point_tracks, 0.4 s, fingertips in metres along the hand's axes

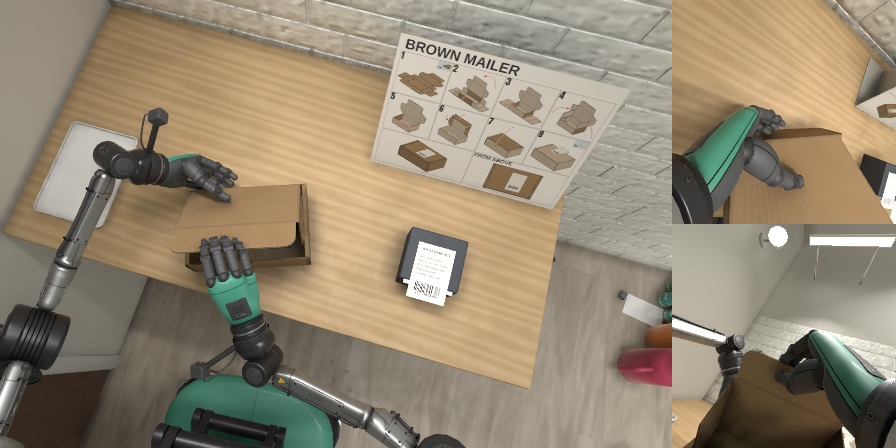R -215 40 816, -38 -81 44, -2 -47 -88, 0, tips 16 41 124, 21 55 126, 4 54 124, -12 53 121, -28 54 110. L -220 -75 968, 82 48 32, 9 45 -89, 85, tips 15 3 124, 21 -97 126, 4 -97 126, -12 -97 121, -27 -98 106. Base. Camera 1874, 0 -25 -97
0: (228.5, 309.3, 0.763)
1: (210.6, 249.0, 0.825)
2: (207.6, 244.0, 0.807)
3 thumb: (0.016, 0.041, 0.124)
4 index: (0.021, 0.055, 0.126)
5 middle: (0.004, 0.054, 0.124)
6 ring: (-0.012, 0.053, 0.121)
7 little: (-0.028, 0.054, 0.110)
10: (171.7, 155.0, 0.929)
11: (223.6, 196.2, 0.921)
12: (229.4, 176.5, 1.014)
13 thumb: (0.015, 0.003, 0.124)
14 index: (0.021, -0.097, 0.126)
15 middle: (0.004, -0.097, 0.126)
16 ring: (-0.012, -0.097, 0.121)
17 little: (-0.027, -0.098, 0.106)
base: (0.000, 0.000, 0.000)

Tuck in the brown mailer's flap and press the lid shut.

0: (235.1, 314.0, 0.812)
1: (212.4, 249.6, 0.840)
2: (209.7, 248.4, 0.819)
3 thumb: (0.017, 0.058, 0.116)
4 index: (0.020, 0.042, 0.121)
5 middle: (0.004, 0.051, 0.122)
6 ring: (-0.012, 0.052, 0.121)
7 little: (-0.027, 0.051, 0.108)
10: (171.8, 154.8, 0.929)
11: (223.6, 196.0, 0.920)
12: (229.5, 176.5, 1.014)
13 thumb: (0.014, 0.003, 0.124)
17 little: (-0.028, -0.098, 0.106)
